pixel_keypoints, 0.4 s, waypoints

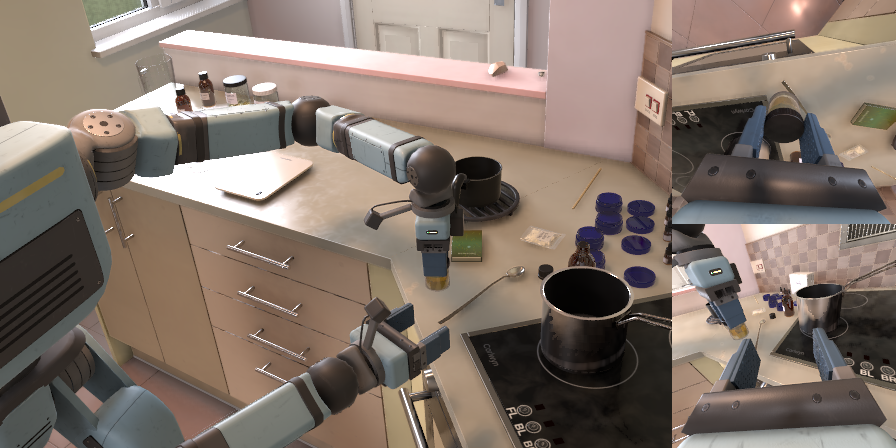R 130 155 1066, 80 -39 46, 60 36 -72, 66. L 170 62 1219, 11 85 51, 17 -52 83, 43. Camera 833, -11 -85 -52

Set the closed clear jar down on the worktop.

R524711501 L582444584586517576584541584
